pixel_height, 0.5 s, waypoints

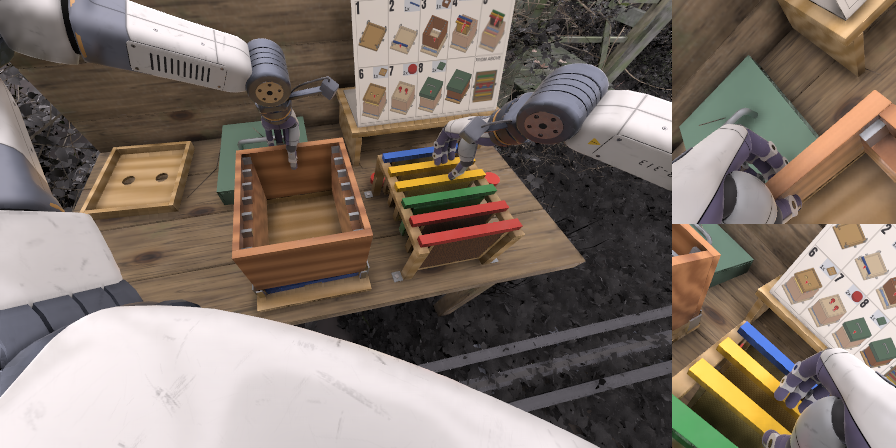R 236 381 395, 0 100 0, -32 0 95, 31, tips 15 24 124, 21 70 126, 4 70 126, -12 70 122, -28 72 109. L -102 423 454, 2 95 -32, 10 -32 -94, 11, tips 16 -35 124, 21 -61 125, 4 -61 124, -12 -58 121, -27 -57 108. Base. Head 19 57. Camera 571, 0 84 55, 100 0 0

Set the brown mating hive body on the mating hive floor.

R446166190500500500501t500500500m500501500r500500500l500500500 L292161148497500500534t500520500i501483501m500484501r500482500l499484501 B500500500
